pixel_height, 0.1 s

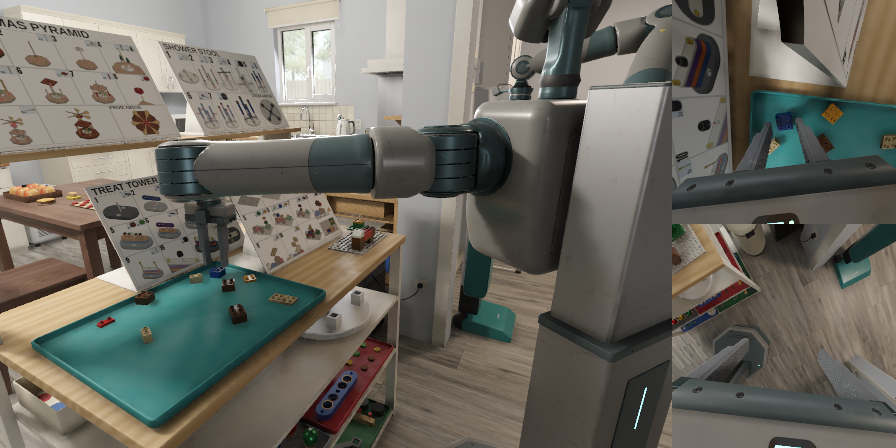R 581 153 1256, 0 100 0, 91 0 42, 128. L -339 407 974, 0 100 0, 96 0 -28, 44. Base. Camera 458, 0 30 95, 100 1 0

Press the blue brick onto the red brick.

R512152305500500500500 L215260051 B500500500
